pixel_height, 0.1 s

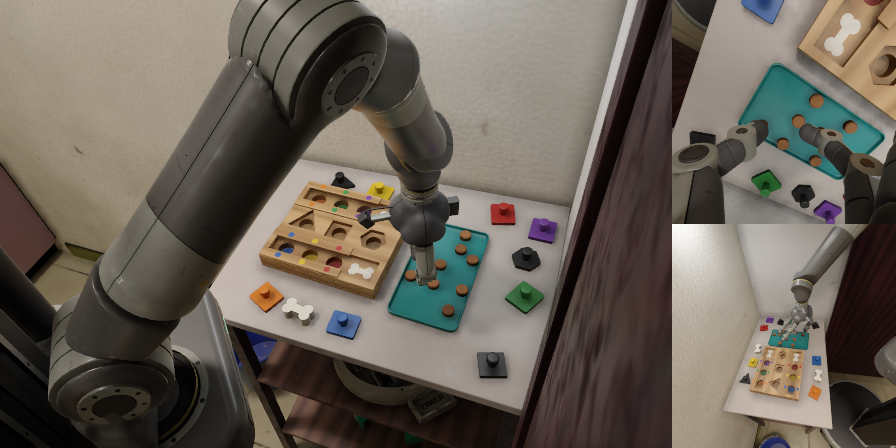R 56 795 636, -1 100 -1, -9 1 100, 33, tips 0 -30 176, 30 122 159, 0 27 178, -30 122 159. Base. Camera 914, -9 72 68, 99 12 0

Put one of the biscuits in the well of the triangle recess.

R429264084501508499499t500500500i500503497m500500500r500503497 B500500500
